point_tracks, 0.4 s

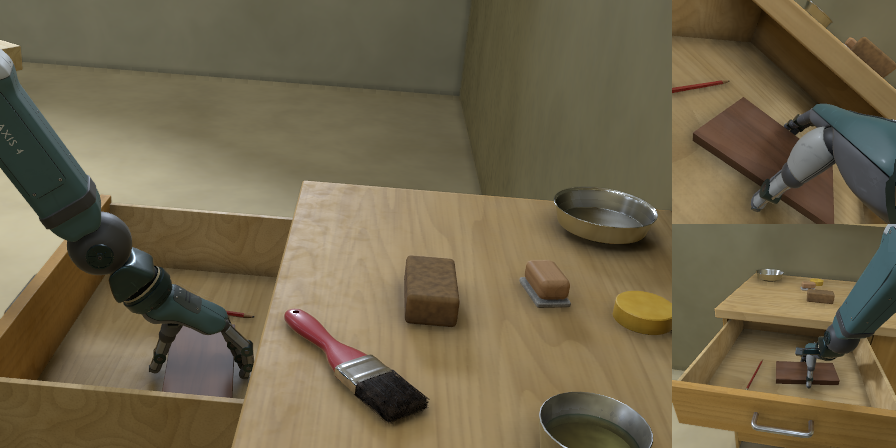R -184 191 1178, -6 84 53, 100 1 9, 96, tips 15 -13 123, 21 106 124, 4 107 125. Camera 695, 6 -91 -42
0: (196.8, 293.2, 1.114)
1: (155.6, 364.2, 1.173)
2: (242.1, 364.0, 1.183)
3: (0.015, -0.013, 0.123)
4: (0.021, 0.106, 0.124)
5: (0.004, 0.107, 0.125)

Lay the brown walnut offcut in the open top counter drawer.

0: (196.6, 254.9, 1.091)
1: (154.6, 329.3, 1.149)
2: (242.8, 329.4, 1.160)
5: (0.004, 0.106, 0.125)
